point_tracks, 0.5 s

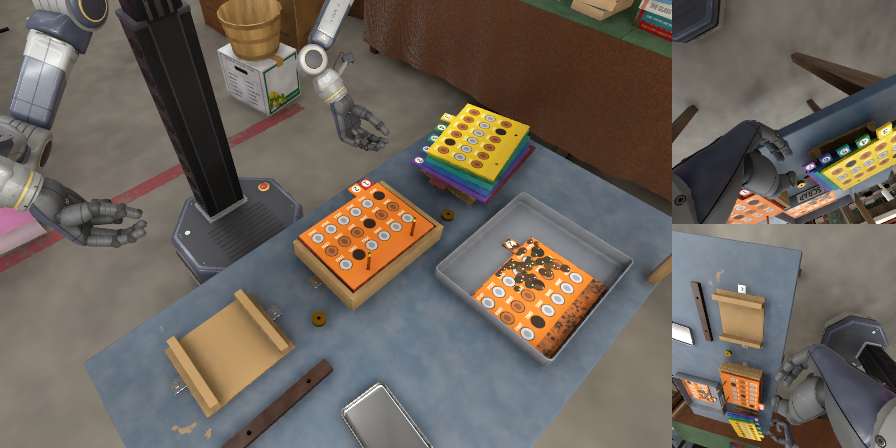R -319 -4 665, 96 -4 27, -18 64 75, 19, tips 15 30 124, 24 64 125, 6 64 125, -10 40 66, -22 40 59. L 111 -208 998, 82 52 -25, 10 -55 -83, 19, tips 15 -30 125, 24 -64 125, 6 -64 125, -10 -41 66, -21 -40 59. Base. Camera 727, -2 -62 -79
0: (47.2, 223.9, 0.633)
1: (131.6, 212.6, 0.651)
2: (136.0, 228.5, 0.680)
3: (0.015, 0.030, 0.124)
4: (0.024, 0.064, 0.125)
5: (0.006, 0.064, 0.125)
6: (-0.010, 0.040, 0.066)
7: (-0.022, 0.040, 0.059)
10: (340.1, 113.1, 1.028)
11: (383.2, 129.8, 0.982)
12: (380.1, 141.7, 1.014)
13: (0.015, -0.030, 0.125)
14: (0.024, -0.064, 0.125)
15: (0.006, -0.064, 0.125)
16: (-0.010, -0.041, 0.066)
17: (-0.021, -0.040, 0.059)
base: (0.000, 0.000, 0.000)

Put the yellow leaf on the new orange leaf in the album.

0: (47.5, 223.7, 0.633)
1: (131.9, 212.3, 0.651)
2: (136.3, 228.2, 0.680)
3: (0.015, 0.029, 0.124)
4: (0.024, 0.065, 0.125)
5: (0.007, 0.064, 0.125)
10: (373.0, 96.9, 1.076)
11: (417.3, 108.9, 1.034)
12: (413.6, 121.1, 1.066)
14: (0.023, -0.064, 0.125)
15: (0.007, -0.064, 0.126)
